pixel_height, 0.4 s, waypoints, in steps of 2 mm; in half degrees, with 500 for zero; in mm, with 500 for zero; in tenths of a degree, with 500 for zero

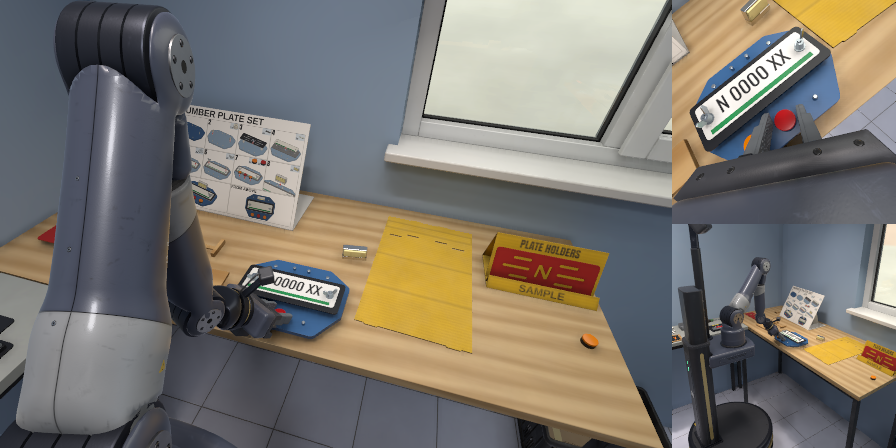R -89 584 464, 45 71 54, 77 0 -64, 36. Base. Camera 1426, 3 60 80, 100 -5 0

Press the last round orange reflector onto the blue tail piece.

R277307427500500500517 B500500500
